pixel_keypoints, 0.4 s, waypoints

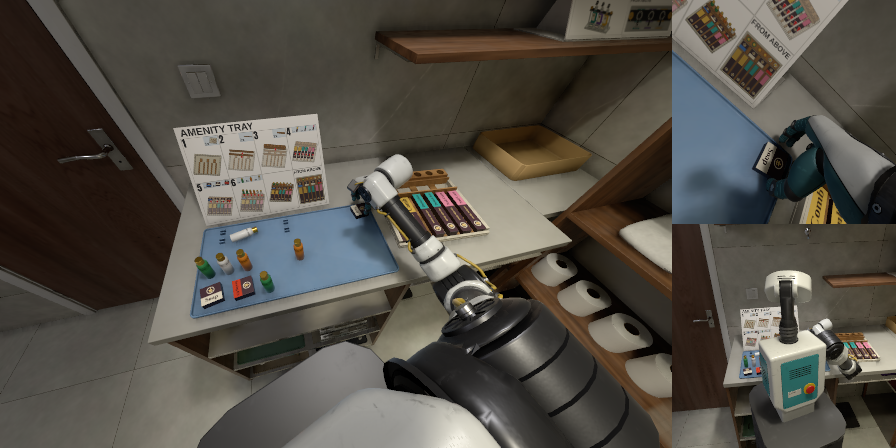R 85 -69 761, -2 65 76, -38 -70 60, 59, tips 15 10 124, 23 83 126, 7 84 125, -10 40 66, -21 39 60. Base. Head -32 47. Camera 579, 2 -65 -76

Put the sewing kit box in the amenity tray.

R528427508529482507519460506t500500500i500500500m500500500r500500499l500500500 B500500500
